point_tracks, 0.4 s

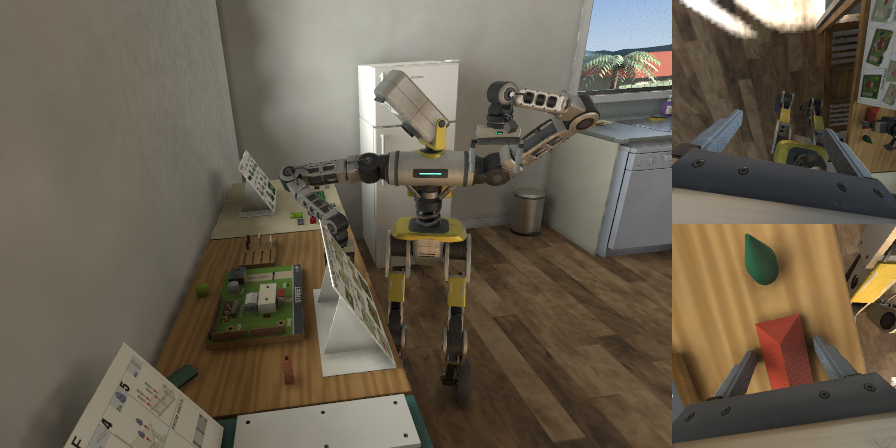R 14 164 1526, 4 79 61, 100 -7 2, 79. L 459 -161 1171, 5 92 39, -97 -4 23, 110. Base. Camera 1540, -5 -92 -39
0: (337.7, 242.3, 1.452)
1: (325.7, 267.3, 1.525)
2: (351.9, 265.5, 1.527)
10: (497.7, 125.3, 1.124)
11: (469.9, 167.1, 1.186)
12: (517.5, 167.5, 1.156)
base: (0.000, 0.000, 0.000)

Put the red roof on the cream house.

0: (337.6, 242.2, 1.453)
1: (329.8, 267.0, 1.526)
2: (347.6, 265.7, 1.527)
